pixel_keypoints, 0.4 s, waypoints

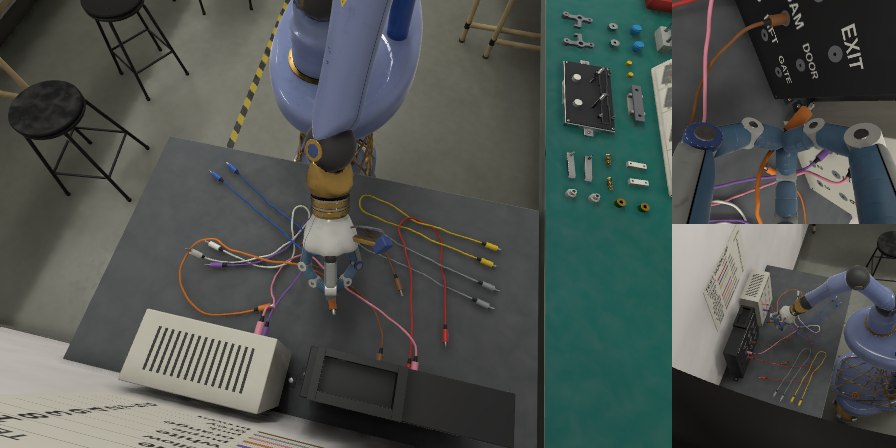R -9 116 646, 0 90 43, -86 22 -46, 0, tips 0 -8 133, 6 3 130, -7 6 133. Base. Camera 809, 2 -39 -92

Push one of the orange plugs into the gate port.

R532539516523620532510621534t500514489i486491488m517487483 B500500500
